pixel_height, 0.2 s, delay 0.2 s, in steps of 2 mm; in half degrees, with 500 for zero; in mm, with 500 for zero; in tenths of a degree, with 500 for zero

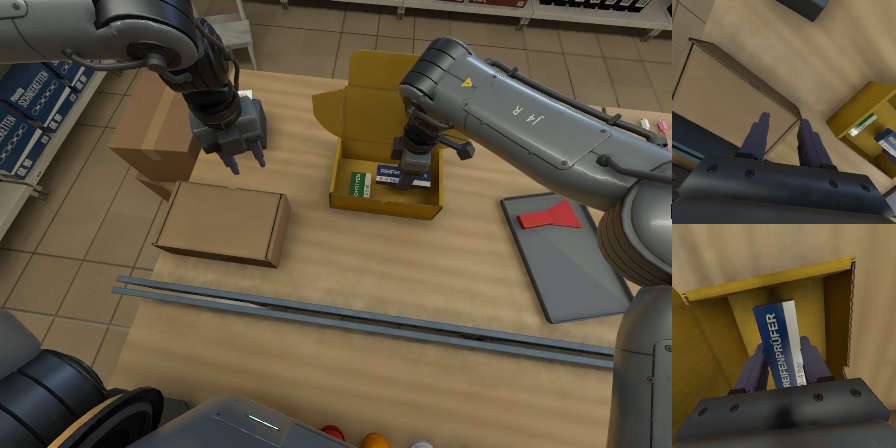R 160 536 330, 0 100 0, -14 0 -99, 44. L -170 425 293, 1 100 -1, 94 0 33, 40. Base. Camera 1466, 0 93 36, 100 0 0

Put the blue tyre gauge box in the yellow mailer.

R398185440501500500514 L246161520 B500500500
